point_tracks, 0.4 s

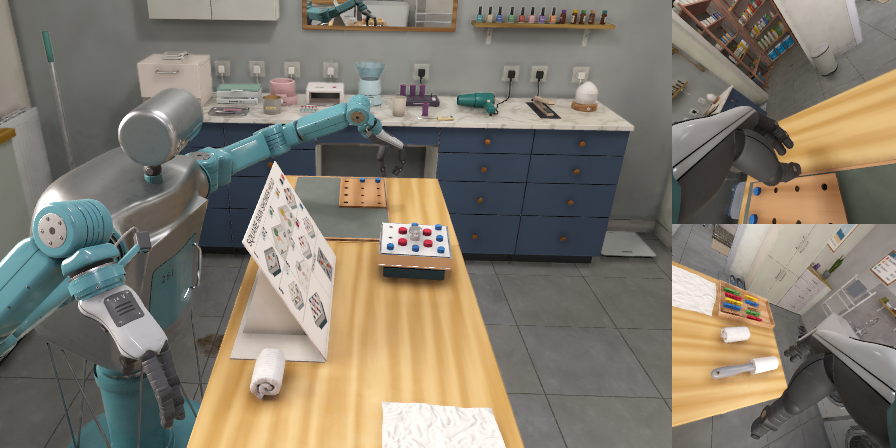R -235 208 741, -1 90 44, 71 32 -63, 96, tips 15 -12 123, 21 106 124, 4 106 125. L 163 -159 1781, -1 90 44, -91 17 -37, 23, tips 16 -28 124, 23 -66 125, 6 -66 125. Base. Camera 1588, 1 -90 -44
0: (135.3, 308.4, 0.688)
1: (126.4, 366.1, 0.777)
2: (173.0, 411.9, 0.704)
3: (0.015, -0.012, 0.123)
4: (0.021, 0.106, 0.124)
5: (0.004, 0.106, 0.125)
10: (391.1, 132.2, 1.728)
11: (382.7, 171.4, 1.773)
12: (395.1, 169.5, 1.789)
13: (0.016, -0.028, 0.124)
14: (0.023, -0.066, 0.125)
15: (0.006, -0.066, 0.125)
base: (0.000, 0.000, 0.000)

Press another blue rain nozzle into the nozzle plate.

0: (135.7, 308.8, 0.688)
1: (126.7, 366.4, 0.778)
2: (173.3, 412.3, 0.704)
10: (383.9, 126.8, 1.820)
11: (377.1, 164.6, 1.862)
12: (387.2, 161.9, 1.885)
13: (0.015, -0.028, 0.124)
15: (0.005, -0.065, 0.125)
